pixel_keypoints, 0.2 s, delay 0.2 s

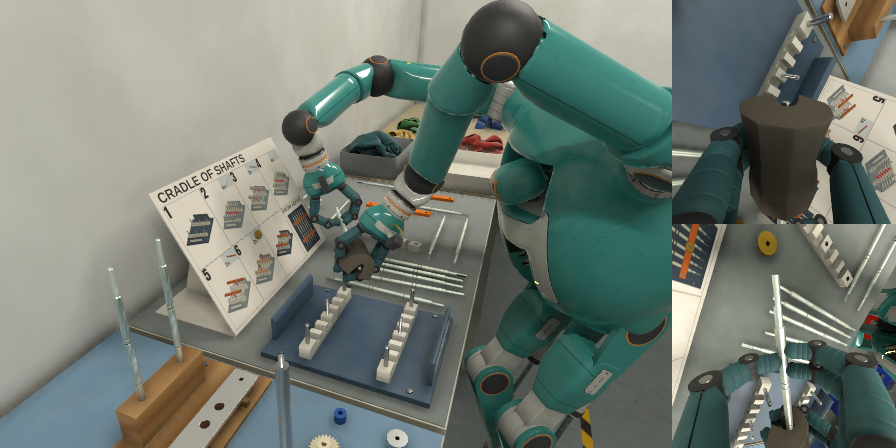R 16 0 991, 38 83 41, 92 -39 -6, 3, tips 0 -11 129, 12 8 129, -12 9 130. L 19 87 863, -60 75 27, -78 -50 -37, 7, tips 0 14 146, 12 -11 147, -12 -10 147. Base. Camera 554, 1 -90 -43

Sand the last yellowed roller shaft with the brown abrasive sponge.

R479433502503500501510496500t500515490i500487492m500483486 L550497517502554511510563509t500496499i500502499m500502500 B500500500
